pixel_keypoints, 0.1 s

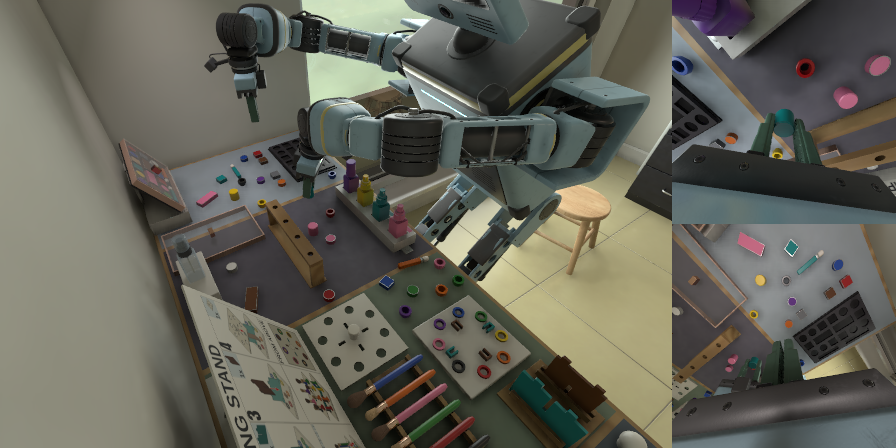R -217 -288 949, 4 73 68, -11 -67 73, 4. L -75 -94 972, -14 69 71, -24 68 -70, 26. Base. Camera 666, -3 -73 -68

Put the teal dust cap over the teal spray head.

R409270499418342496419334503 L497380457489444463492431458 B500500500
